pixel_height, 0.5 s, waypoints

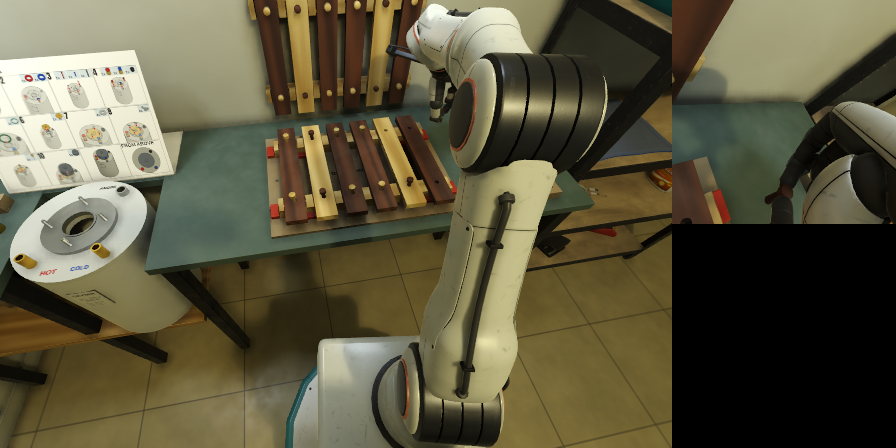R 304 512 736, 14 99 -4, 70 -7 71, 2, tips 24 50 154, 26 82 156, 9 64 89, -14 61 80, -31 59 72. Camera 604, 0 82 58, 100 0 0

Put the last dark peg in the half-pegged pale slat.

R402117091499500501498t501508497i501493497m500499500r500501500l501500500
